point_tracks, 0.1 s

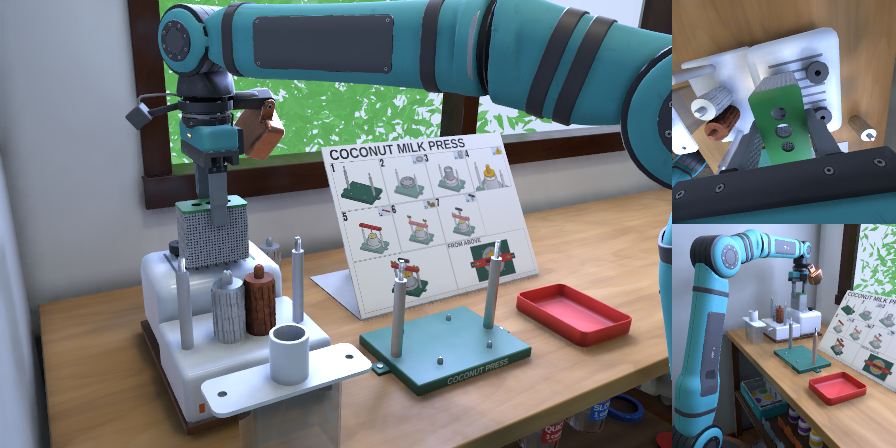R -171 -19 760, -1 95 32, -49 -28 82, 49. Camera 1265, 2 -95 -32
0: (205.9, 122.6, 0.722)
1: (219.2, 216.4, 0.732)
2: (204.2, 203.4, 0.789)

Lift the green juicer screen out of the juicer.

0: (206.4, 131.2, 0.726)
1: (218.3, 223.3, 0.741)
2: (205.6, 211.6, 0.789)
